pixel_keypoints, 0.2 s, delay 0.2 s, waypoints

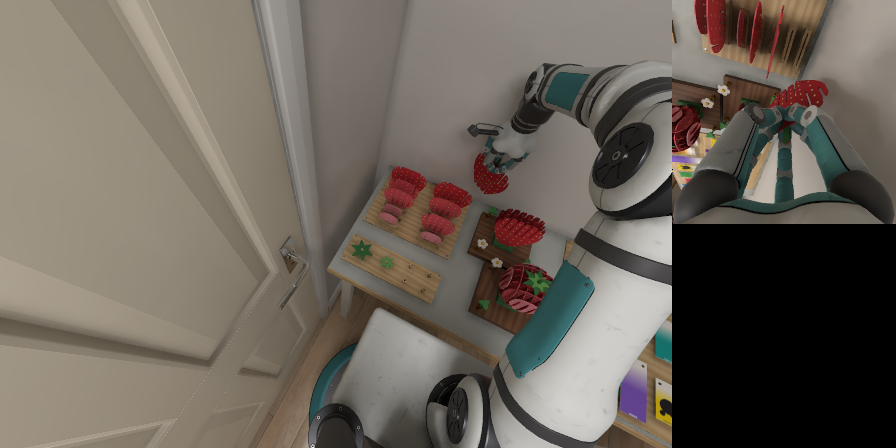R 435 -159 779, 6 44 90, 91 -40 13, 10, tips 0 -10 147, 10 -2 147, 7 12 146, -7 12 146, -9 -2 148. Base. Camera 831, 0 -50 -87

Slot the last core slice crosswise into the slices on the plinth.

R702364439671416448679415444t500503498i496503497m498495498r502495498l506503497 B500500500
